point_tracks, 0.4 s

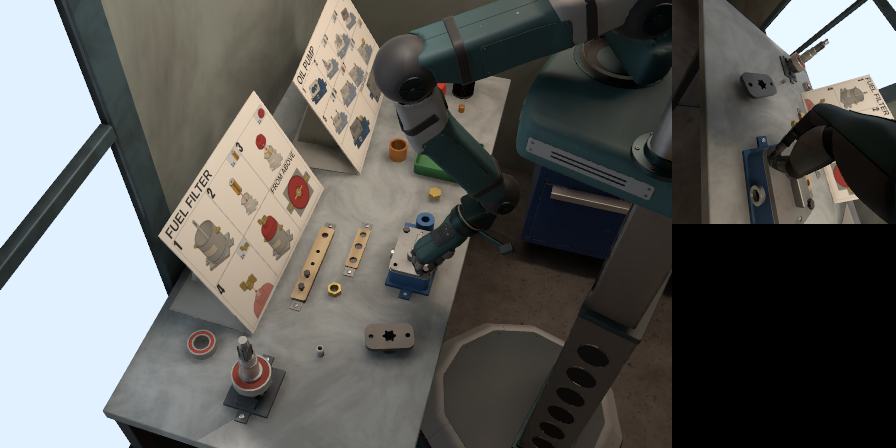R 183 90 1389, -8 48 87, -92 29 -24, 2, tips 15 34 124, 16 57 126, 7 45 63. Camera 1207, -2 -64 -77
0: (437.0, 240.1, 1.284)
1: (429.6, 265.3, 1.391)
2: (420.0, 268.6, 1.386)
3: (0.015, 0.034, 0.124)
4: (0.016, 0.057, 0.126)
5: (0.007, 0.045, 0.063)

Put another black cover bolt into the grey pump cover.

0: (437.1, 240.3, 1.283)
1: (430.5, 265.1, 1.392)
2: (419.3, 269.0, 1.385)
3: (0.015, 0.032, 0.124)
4: (0.016, 0.060, 0.125)
